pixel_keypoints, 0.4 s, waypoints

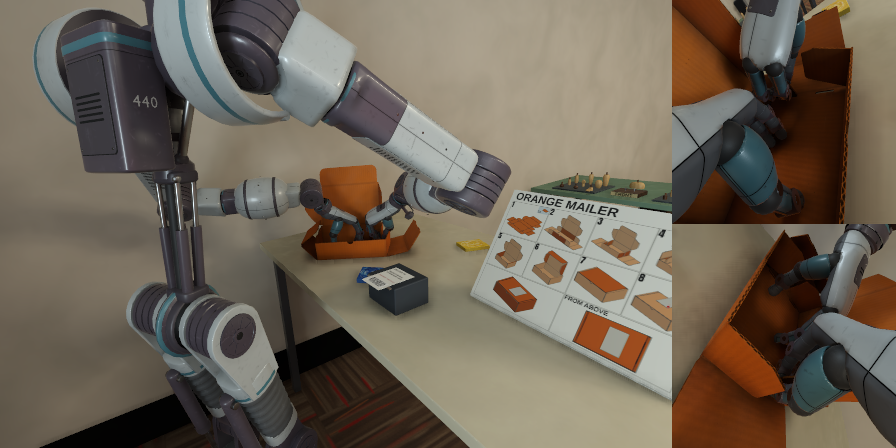R 172 49 1306, 18 70 69, -97 1 25, 0, tips 20 47 152, 33 64 153, 6 65 153. L 42 82 1292, 9 95 31, -85 23 -48, 77, tips 21 -9 152, 30 -107 154, 6 -105 154. Base. Camera 481, -9 -95 -29

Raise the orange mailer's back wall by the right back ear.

R542491507547524505542524505t506529487i496484493m500489496 L508493504500542506518533502t501497500i500501500m500501501 B500500500
